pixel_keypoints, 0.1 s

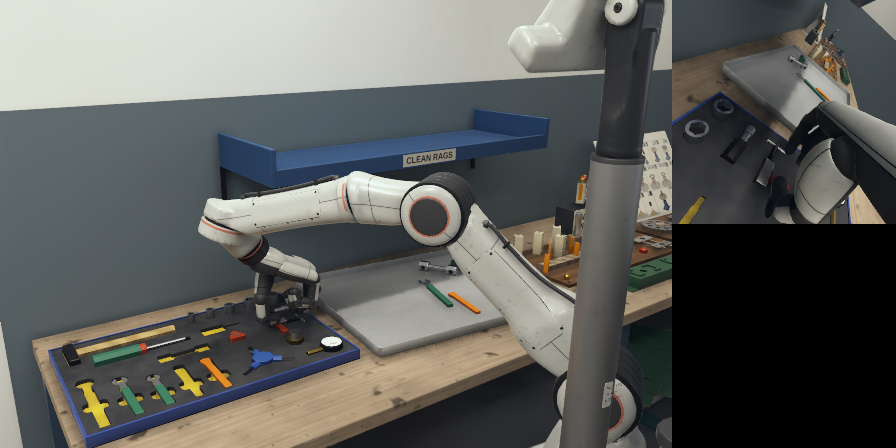R -100 205 1332, 4 95 32, 81 -22 54, 23, tips 23 35 156, 24 97 157, 9 61 103, -14 58 87, -30 56 81. Base. Camera 1436, -1 -96 -29

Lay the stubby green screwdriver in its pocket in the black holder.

R468549522463630520478620523t500500500i500500500m500500501r500500502l500501503 B500500500
